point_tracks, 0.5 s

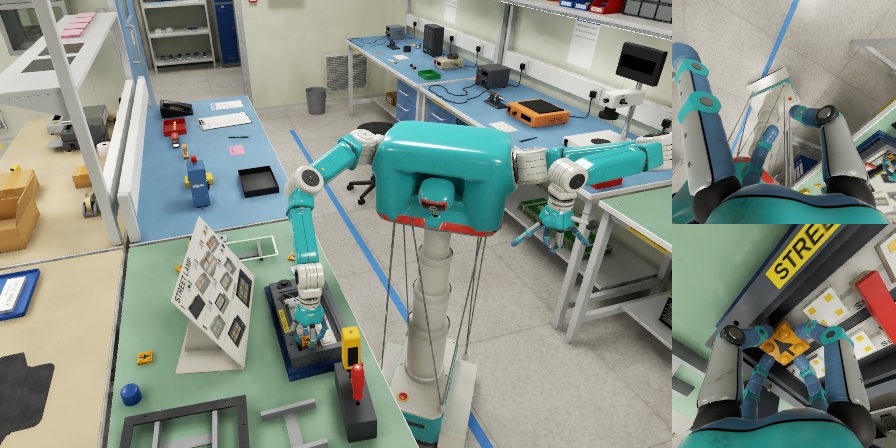R -78 329 1396, -4 89 45, 95 -10 29, 36, tips 0 -25 123, 25 0 123, 0 25 123, -24 0 123. L 574 60 1313, 3 84 54, -1 54 -84, 22, tips 0 18 123, 95 0 110, 0 -18 124, -96 0 108. Base. Camera 1071, -3 -85 -53
0: (308.2, 303.9, 1.342)
1: (297.9, 339.9, 1.388)
2: (317.0, 336.6, 1.404)
3: (0.000, -0.025, 0.123)
4: (0.025, 0.000, 0.123)
5: (0.000, 0.025, 0.123)
6: (-0.024, 0.000, 0.123)
10: (558.4, 207.1, 1.249)
11: (551.5, 250.1, 1.296)
12: (545.9, 241.1, 1.331)
13: (0.000, 0.018, 0.123)
14: (0.095, 0.000, 0.110)
15: (0.000, -0.018, 0.124)
16: (-0.096, 0.000, 0.108)
base: (0.000, 0.000, 0.000)

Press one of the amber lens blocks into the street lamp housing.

0: (308.2, 303.9, 1.342)
1: (296.8, 340.1, 1.387)
2: (318.0, 336.5, 1.405)
3: (0.000, -0.028, 0.124)
4: (0.029, 0.000, 0.124)
5: (0.000, 0.029, 0.123)
6: (-0.029, 0.000, 0.124)
10: (558.4, 207.1, 1.249)
11: (551.6, 250.1, 1.296)
12: (545.9, 241.0, 1.331)
13: (0.000, 0.017, 0.123)
14: (0.097, 0.000, 0.108)
16: (-0.096, 0.000, 0.109)
